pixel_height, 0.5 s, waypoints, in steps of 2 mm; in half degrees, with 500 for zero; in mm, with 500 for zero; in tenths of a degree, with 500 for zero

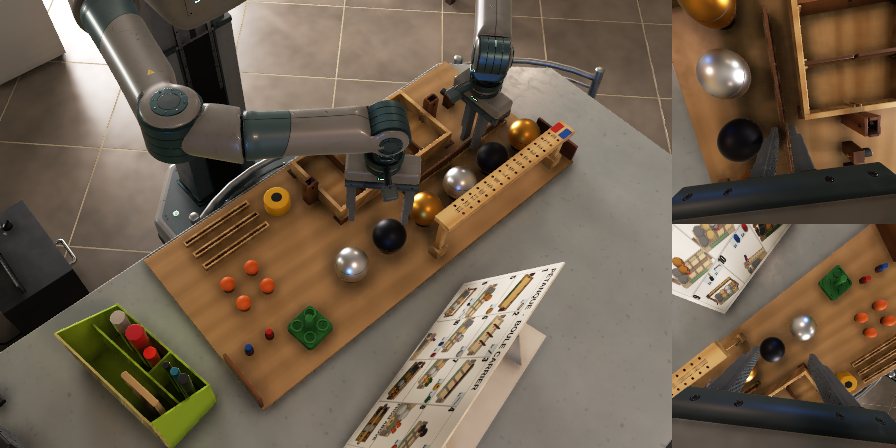R 79 1108 706, 0 100 0, -100 0 8, 90. L 307 1234 993, 0 100 0, -64 0 77, 20. Base. Camera 2181, 0 85 53, 100 0 0

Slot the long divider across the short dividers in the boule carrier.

R377214536 L468141468500500500480 B500500500
